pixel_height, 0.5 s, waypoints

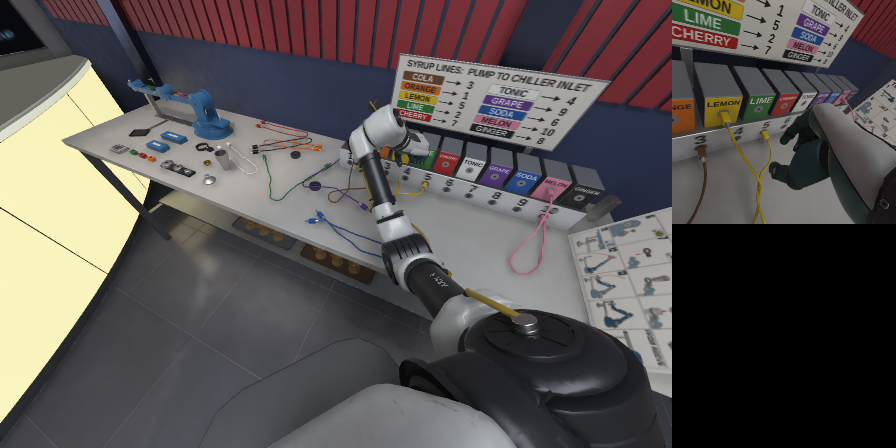R 228 410 609, 10 95 29, 93 -19 30, 16, tips 15 26 124, 15 69 126, 7 44 74, -10 40 66, -21 39 60. Base. Head -25 48. Camera 600, 1 76 64, 100 -1 0

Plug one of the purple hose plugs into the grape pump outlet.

R387166170472476488499t500500500i500500500m500500500r500500500l500500500 B500500500
